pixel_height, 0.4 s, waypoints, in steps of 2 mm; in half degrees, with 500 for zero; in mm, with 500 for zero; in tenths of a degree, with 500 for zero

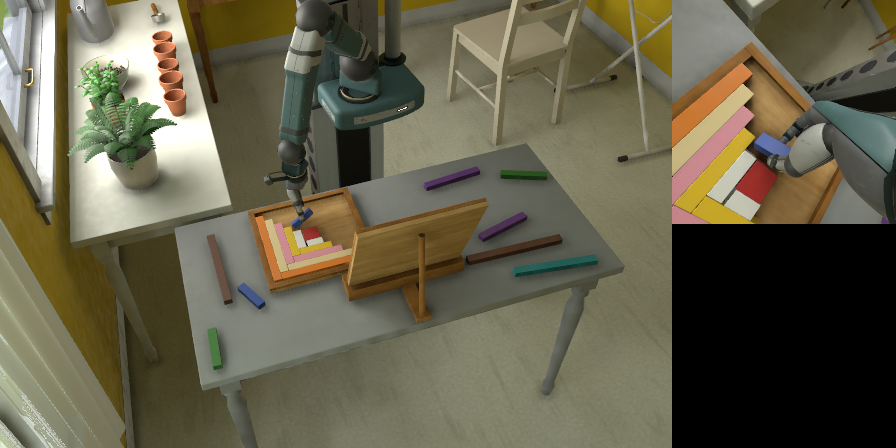R -182 1400 1393, 20 83 -52, -20 55 81, 10, tips 16 30 124, 15 65 125, 6 45 63. Base. Camera 2216, -4 72 69, 100 5 0

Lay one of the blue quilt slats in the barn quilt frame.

R301220399500501500490t500505499i501495499m500500500 B500500500
